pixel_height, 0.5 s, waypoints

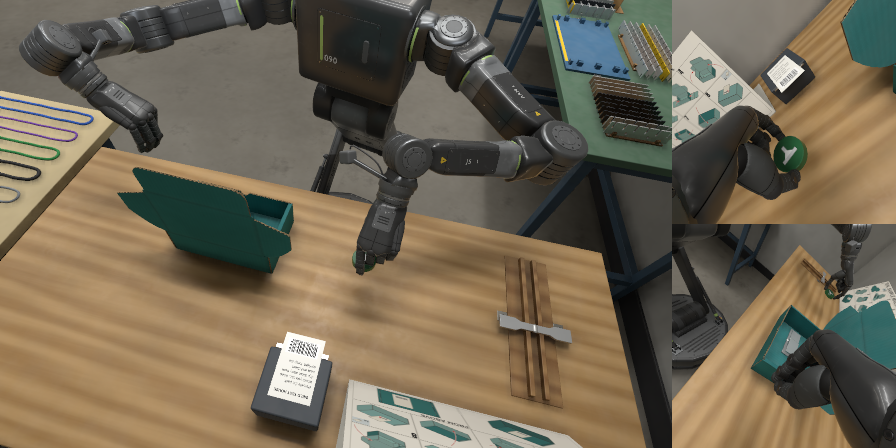R -380 565 609, 0 100 1, 97 0 -24, 0, tips 13 41 124, 22 49 125, 4 50 125, -12 51 122, -28 53 109. L 95 634 365, 0 100 0, 36 0 93, 26, tips 15 -21 124, 15 -80 125, 6 -45 63, -10 -43 56, -22 -42 51. Base. Camera 762, 4 82 57, 100 -5 0

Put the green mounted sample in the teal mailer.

R150138197500500500500t500504499i501502500m500500500r500500500l500500500 L312227130500491500485t501487498i501515498m500500500r500500500l501501501 B500500500
